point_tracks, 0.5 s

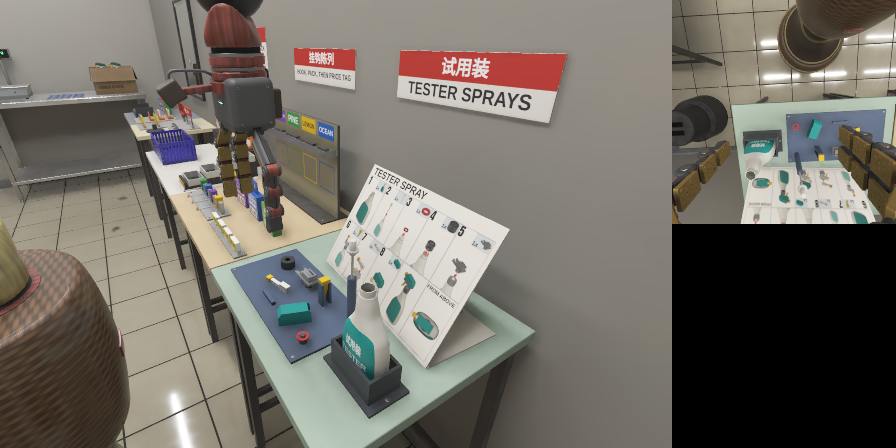R -116 -19 507, 0 89 46, -53 -39 76, 132. Camera 548, 0 -89 -46
0: (244.1, 124.7, 0.452)
1: (275.2, 231.2, 0.449)
2: (237.4, 192.6, 0.564)

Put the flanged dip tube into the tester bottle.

0: (265.3, 127.6, 0.475)
1: (288.6, 223.1, 0.488)
2: (259.2, 196.3, 0.572)
